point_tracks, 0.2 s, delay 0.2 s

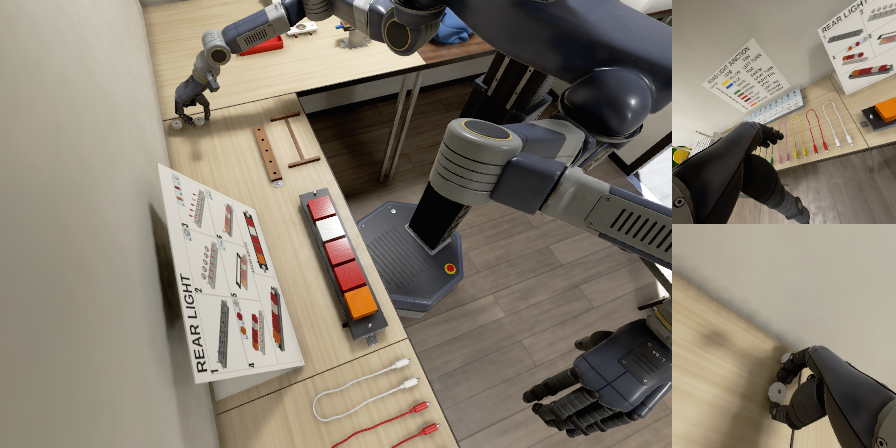R -432 -332 1047, -4 49 87, -96 21 -16, 34, tips 15 22 125, 24 71 126, 7 71 126, -10 40 66, -21 39 59. L 310 205 465, -4 49 87, 79 -52 33, 96, tips 15 12 123, 21 -106 124, 4 -106 125, -13 -107 122, -28 -104 102. Base. Camera 792, 4 -49 -87
0: (183.1, 84.2, 0.943)
1: (205.7, 115.5, 1.052)
2: (187.8, 118.3, 1.043)
3: (0.015, 0.022, 0.125)
4: (0.024, 0.071, 0.126)
5: (0.007, 0.071, 0.126)
6: (-0.010, 0.040, 0.066)
7: (-0.021, 0.039, 0.059)
10: (627.8, 359.1, 0.360)
11: (581.5, 344.2, 0.484)
12: (533.7, 399.8, 0.446)
13: (0.015, 0.012, 0.123)
14: (0.021, -0.106, 0.124)
15: (0.004, -0.106, 0.125)
16: (-0.013, -0.107, 0.122)
17: (-0.028, -0.104, 0.102)
base: (0.000, 0.000, 0.000)

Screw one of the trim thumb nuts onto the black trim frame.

0: (184.2, 86.6, 0.949)
1: (202.2, 118.2, 1.056)
2: (193.2, 119.6, 1.051)
3: (0.015, 0.031, 0.125)
4: (0.024, 0.061, 0.126)
5: (0.007, 0.063, 0.126)
6: (-0.010, 0.040, 0.067)
10: (627.8, 359.1, 0.360)
11: (581.5, 344.2, 0.484)
12: (533.7, 399.7, 0.446)
